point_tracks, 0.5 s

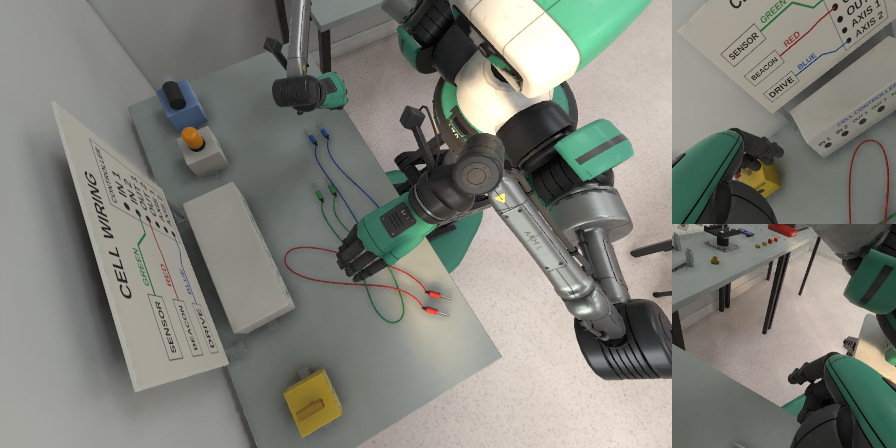R -37 -306 795, -20 2 98, 82 -54 18, 72, tips 15 -12 123, 16 106 124, 7 43 75, -10 40 66, -21 39 60. L 63 28 537, 0 32 95, 88 -45 15, 96, tips 15 12 123, 21 -106 124, 4 -106 125, -13 -107 122, -28 -104 102. Base. Camera 814, 0 -32 -95
0: (328.9, 75.9, 0.678)
1: (304.4, 107.5, 0.787)
2: (335.2, 89.8, 0.804)
3: (0.015, -0.012, 0.123)
4: (0.016, 0.106, 0.124)
5: (0.007, 0.043, 0.075)
6: (-0.010, 0.040, 0.066)
7: (-0.021, 0.039, 0.060)
10: (382.6, 215.1, 0.423)
11: (402.5, 224.0, 0.545)
12: (342.1, 255.8, 0.528)
13: (0.015, 0.012, 0.123)
14: (0.021, -0.106, 0.124)
15: (0.004, -0.106, 0.125)
16: (-0.013, -0.107, 0.122)
17: (-0.028, -0.104, 0.102)
base: (0.000, 0.000, 0.000)

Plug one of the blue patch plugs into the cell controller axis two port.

0: (326.1, 81.6, 0.689)
1: (304.0, 110.6, 0.799)
2: (330.6, 95.1, 0.814)
3: (0.015, -0.002, 0.124)
4: (0.016, 0.095, 0.125)
6: (-0.011, 0.040, 0.067)
10: (382.5, 215.0, 0.423)
11: (402.4, 223.9, 0.545)
12: (342.0, 255.8, 0.528)
